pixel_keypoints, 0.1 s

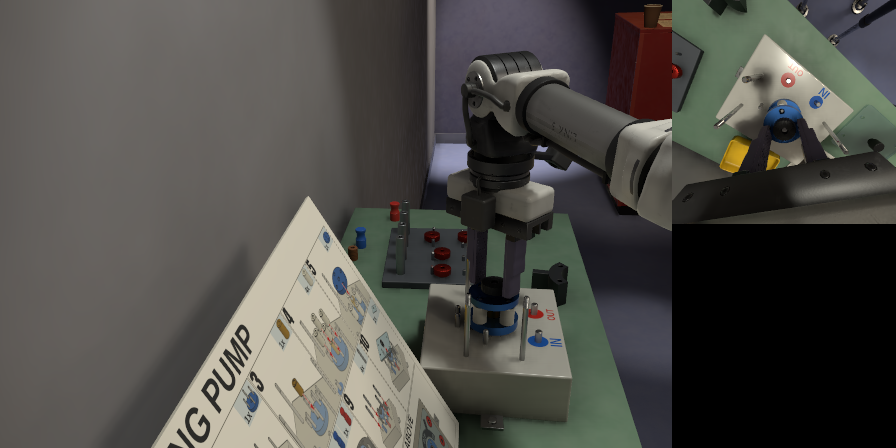R 183 63 772, 5 92 40, 64 28 -72, 37. Base. Camera 1348, -5 -91 -40

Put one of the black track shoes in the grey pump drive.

R661434500632575487681586513 B500500500
